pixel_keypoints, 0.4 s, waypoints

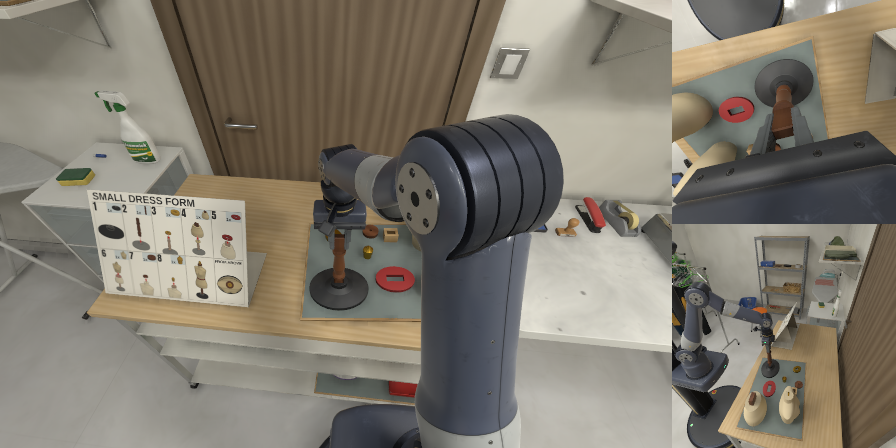R 8 47 710, 0 69 72, -100 -1 0, 23. Base. Head 5 46. Camera 1555, 0 -69 -72

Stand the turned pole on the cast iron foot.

R503478512506531511498531510 E500500
